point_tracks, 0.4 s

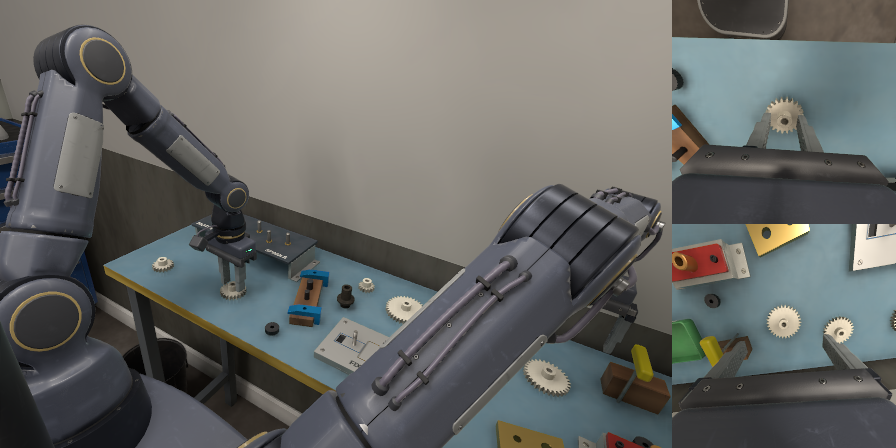R 410 185 657, -8 89 45, -83 -31 46, 110. L -238 133 862, -7 89 46, -83 -30 46, 37. Base. Camera 561, 7 -89 -46
0: (595.0, 271.4, 0.603)
1: (611.6, 344.8, 0.628)
2: (528.7, 312.5, 0.687)
10: (229.0, 235.5, 0.808)
11: (223.3, 276.3, 0.875)
12: (240.8, 285.5, 0.849)
base: (0.000, 0.000, 0.000)

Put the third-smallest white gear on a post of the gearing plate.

0: (595.0, 271.4, 0.603)
1: (611.6, 344.8, 0.627)
2: (528.7, 312.5, 0.687)
10: (228.9, 237.6, 0.810)
11: (226.5, 279.9, 0.873)
12: (237.1, 285.6, 0.857)
